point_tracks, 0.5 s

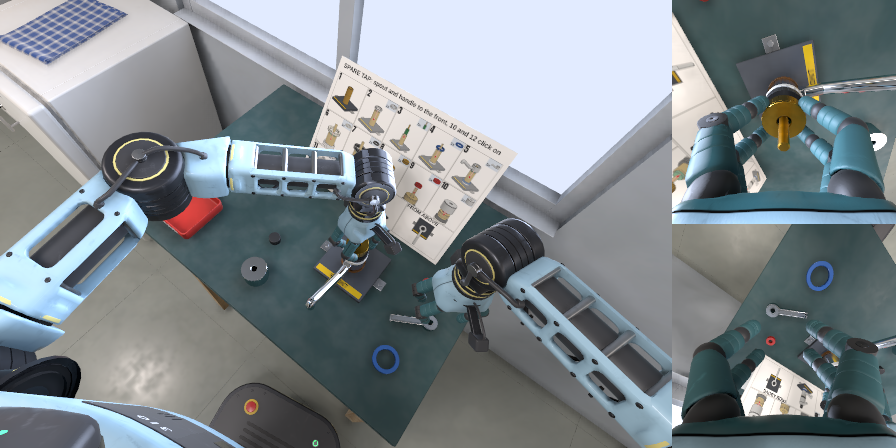R 182 143 603, -5 49 87, -100 1 -6, 46, tips 19 -32 131, 19 31 131, -19 31 131, -19 -31 131. L 43 41 720, -5 50 87, -80 49 -33, 29, tips 19 23 130, 19 -23 131, -19 -22 131, -19 22 131. Base. Camera 757, 5 -49 -87
0: (467.5, 282.5, 0.498)
1: (460.0, 305.9, 0.605)
2: (422.1, 306.7, 0.601)
3: (0.019, -0.032, 0.131)
4: (0.019, 0.031, 0.131)
5: (-0.019, 0.031, 0.131)
6: (-0.019, -0.031, 0.131)
10: (363.2, 212.2, 0.616)
11: (346.7, 249.2, 0.712)
12: (365.6, 236.8, 0.728)
13: (0.019, 0.023, 0.130)
14: (0.019, -0.023, 0.131)
15: (-0.019, -0.022, 0.131)
16: (-0.019, 0.022, 0.131)
base: (0.000, 0.000, 0.000)

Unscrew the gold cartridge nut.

0: (467.4, 282.5, 0.498)
1: (460.1, 306.0, 0.605)
2: (421.9, 306.7, 0.601)
5: (-0.019, 0.031, 0.130)
10: (363.1, 212.4, 0.616)
11: (359.3, 249.9, 0.712)
12: (353.7, 236.2, 0.727)
13: (0.019, 0.013, 0.128)
14: (0.019, -0.007, 0.125)
15: (-0.019, -0.006, 0.125)
16: (-0.019, 0.005, 0.124)
